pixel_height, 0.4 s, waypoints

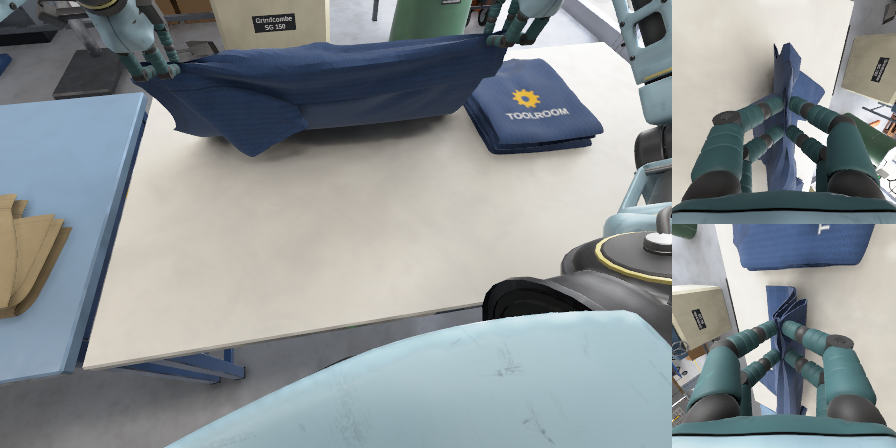R 301 279 572, -6 90 44, 14 44 -88, 2, tips 18 -12 129, 19 5 128, -19 7 128, -19 -11 130. L -290 281 479, -7 90 44, -14 -44 89, 2, tips 19 11 129, 19 -7 128, -19 -8 129, -19 9 129. Base. Camera 542, 0 86 51, 100 0 0

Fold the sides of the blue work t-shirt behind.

R498048244501500500498t500524486i500469477m500468476r500536474 L166079242501500500498t500477486i500533476m500533475r500465474
